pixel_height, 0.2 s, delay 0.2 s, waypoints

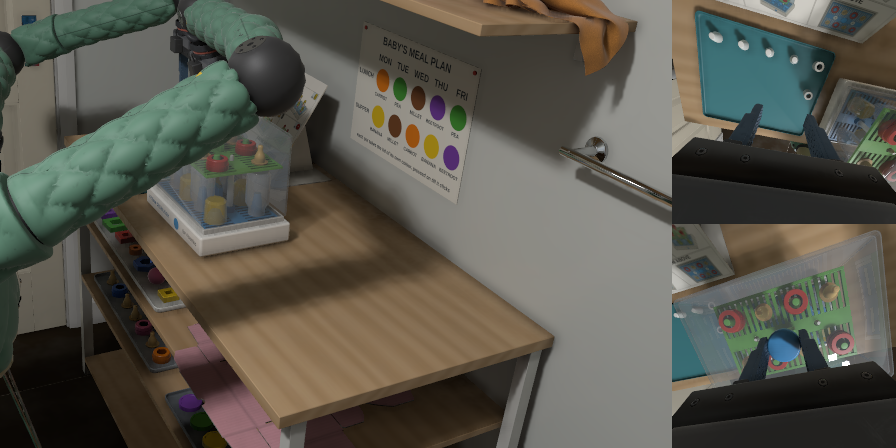R -196 523 1652, 22 97 12, 49 0 -87, 41. L -313 560 1952, 0 100 0, 52 0 -86, 58. Camera 798, 4 42 90, 99 -10 0

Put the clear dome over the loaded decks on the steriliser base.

R219111265501500500490 L188081237500499500500
